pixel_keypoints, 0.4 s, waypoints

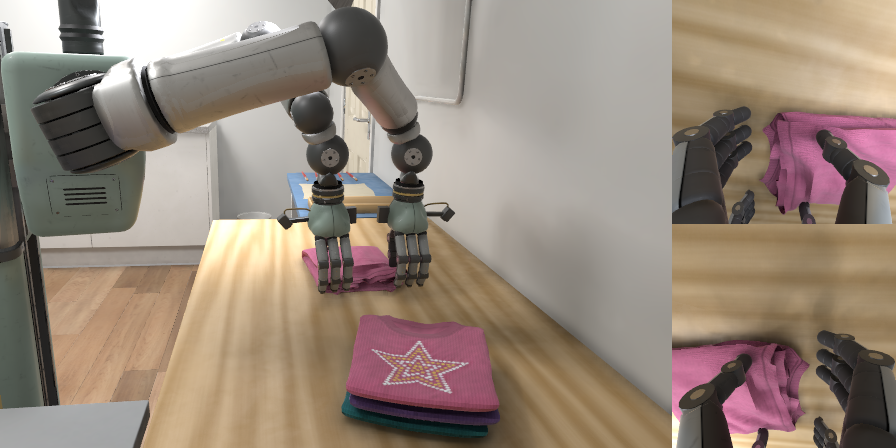R 131 90 1042, -5 95 30, 23 31 -92, 75, tips 0 -47 145, 23 46 146, 0 46 147, -23 46 147. L -14 96 1008, 0 95 31, -24 -30 92, 75, tips 0 47 145, 23 -45 146, 0 -46 146, -23 -46 146. Base. Camera 398, 3 -96 -27

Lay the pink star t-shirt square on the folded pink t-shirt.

R569485502556557504573586499t500500500i500501500m500501500r500501500 L491491501487564504497594499t500500500i500500500m500500500r500499500 B500501500
